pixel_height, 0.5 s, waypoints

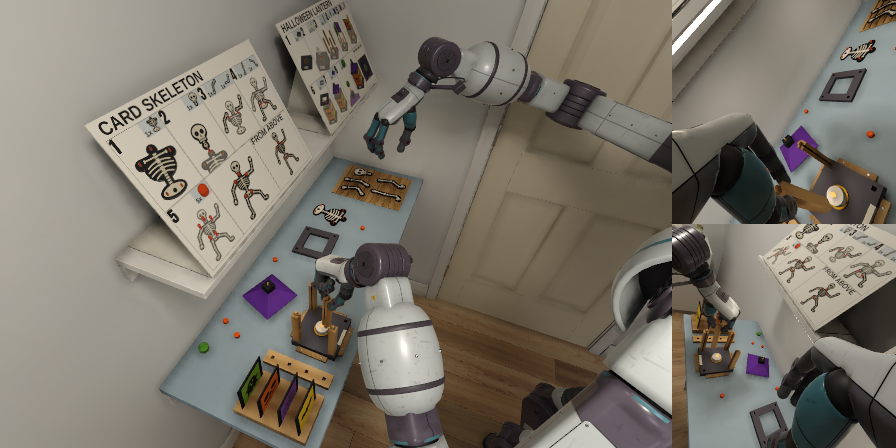R 167 536 870, 1 100 -1, -92 0 -39, 45, tips 21 25 153, 30 90 155, 6 91 154. L 5 753 528, -17 98 -13, 66 2 -75, 4, tips 21 -39 153, 24 -72 155, 9 -55 79. Base. Camera 958, 2 69 73, 100 -3 0

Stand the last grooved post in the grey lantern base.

R390148422500500500501t500500500m500500500 L340291183500458501496t501486496i502514495m500500500 B500500500
